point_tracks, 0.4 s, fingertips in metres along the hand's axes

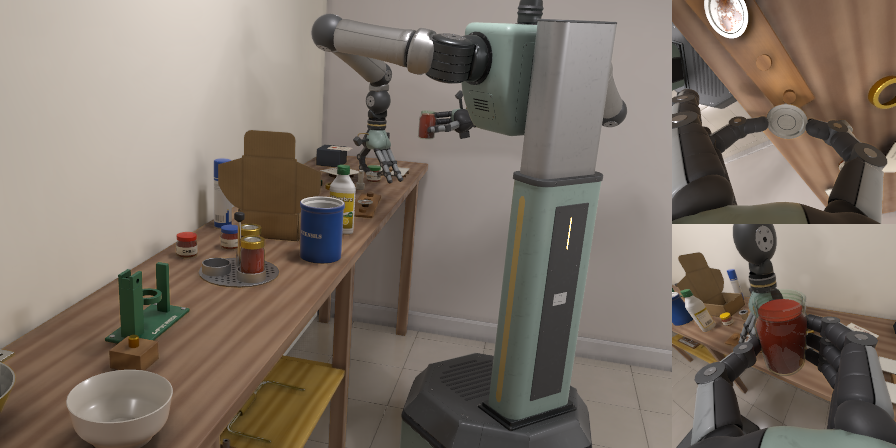R 298 -309 2296, -97 21 -13, -19 -30 93, 47, tips 0 -34 145, 23 30 146, 0 31 147, -23 31 146. L 120 -155 2260, -4 96 29, -65 -24 72, 39, tips 0 33 129, 23 -94 136, 0 -24 131, -23 -94 136. Base. Camera 590, 4 -95 -29
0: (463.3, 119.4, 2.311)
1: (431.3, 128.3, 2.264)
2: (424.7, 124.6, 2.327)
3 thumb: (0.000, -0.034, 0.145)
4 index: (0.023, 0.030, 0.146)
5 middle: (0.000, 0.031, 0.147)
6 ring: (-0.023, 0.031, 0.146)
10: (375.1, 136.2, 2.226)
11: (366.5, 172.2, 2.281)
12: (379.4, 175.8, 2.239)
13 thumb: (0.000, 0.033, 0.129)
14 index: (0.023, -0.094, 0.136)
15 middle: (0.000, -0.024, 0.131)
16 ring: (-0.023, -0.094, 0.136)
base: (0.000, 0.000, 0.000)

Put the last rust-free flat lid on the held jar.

0: (463.5, 119.2, 2.311)
1: (430.6, 127.7, 2.271)
2: (425.5, 124.8, 2.320)
3 thumb: (0.000, -0.001, 0.133)
4 index: (0.023, 0.013, 0.142)
5 middle: (0.000, 0.012, 0.142)
6 ring: (-0.023, 0.012, 0.142)
10: (389.1, 105.5, 2.215)
11: (382.6, 142.7, 2.267)
12: (390.9, 145.2, 2.231)
13 thumb: (0.000, 0.030, 0.129)
15 middle: (0.000, -0.020, 0.129)
16 ring: (-0.023, -0.097, 0.134)
